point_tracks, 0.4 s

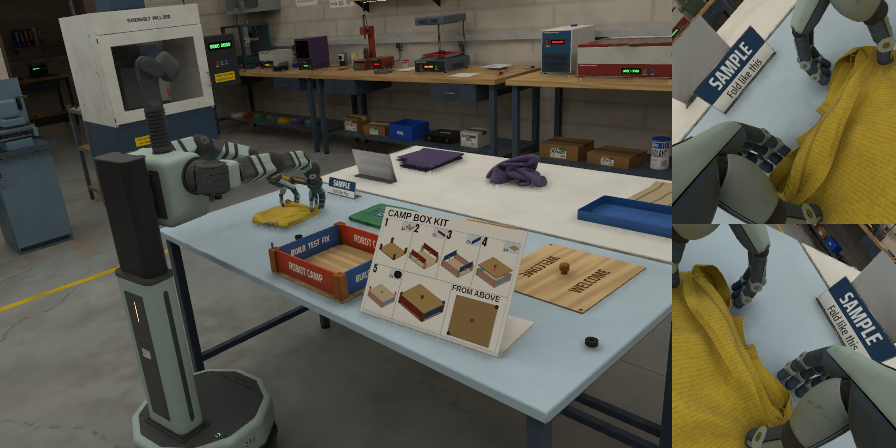R -90 -68 2533, -7 96 28, 32 -25 92, 54, tips 13 6 105, 18 73 105, 3 73 105, -11 73 102. L -198 -87 2612, 8 98 18, -86 16 -48, 54, tips 13 -6 104, 18 -73 105, 3 -73 105, -10 -73 102. Base. Camera 1613, -10 -93 -34
0: (315.3, 178.6, 2.499)
1: (310.3, 208.6, 2.499)
2: (316.5, 204.7, 2.567)
3: (0.013, 0.006, 0.105)
4: (0.018, 0.073, 0.105)
5: (0.003, 0.073, 0.105)
6: (-0.011, 0.073, 0.102)
10: (286.2, 175.1, 2.591)
11: (281.1, 204.0, 2.594)
12: (296.6, 201.6, 2.630)
13: (0.013, -0.006, 0.104)
14: (0.018, -0.073, 0.105)
15: (0.003, -0.073, 0.105)
16: (-0.010, -0.073, 0.102)
base: (0.000, 0.000, 0.000)

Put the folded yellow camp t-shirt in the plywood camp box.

0: (314.4, 180.0, 2.496)
1: (309.5, 210.1, 2.496)
2: (315.8, 206.1, 2.564)
10: (285.8, 176.5, 2.591)
11: (280.7, 205.5, 2.594)
12: (296.1, 203.0, 2.630)
16: (-0.010, -0.074, 0.102)
